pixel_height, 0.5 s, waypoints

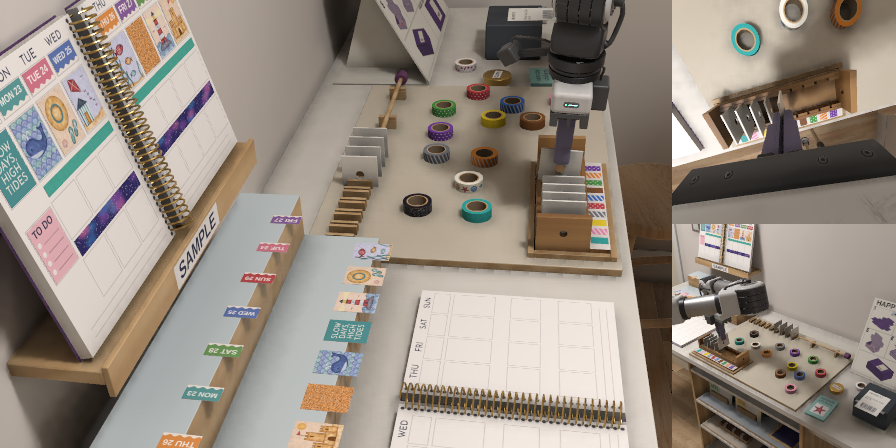R 264 543 1000, -3 99 11, 24 -10 96, 2. Camera 647, -4 53 84, 100 8 0

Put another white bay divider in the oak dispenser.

R565157096500500499498
